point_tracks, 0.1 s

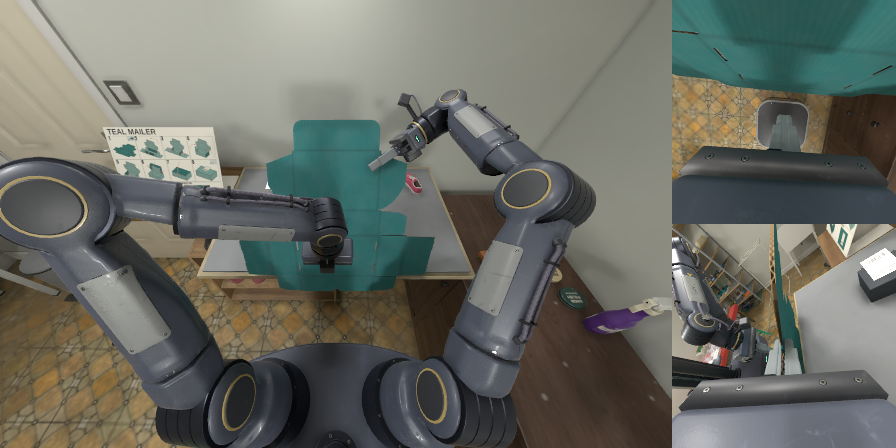R 97 -150 577, -81 55 17, 0 -30 96, 2. L -19 111 585, 0 51 86, 100 0 0, 0. Base. Head 0 50. Camera 1587, 0 -64 -77
0: (413.3, 135.9, 0.556)
1: (373.2, 165.1, 0.566)
2: (371.8, 164.6, 0.588)
10: (326.5, 246.1, 0.482)
11: (331.6, 265.6, 0.585)
12: (324.0, 265.5, 0.585)
base: (0.000, 0.000, 0.000)
head: (0.000, 0.879)

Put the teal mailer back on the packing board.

0: (411.3, 135.4, 0.570)
1: (372.1, 163.7, 0.581)
2: (370.9, 163.4, 0.600)
10: (327.0, 244.8, 0.529)
11: (332.0, 263.4, 0.631)
12: (324.9, 263.4, 0.631)
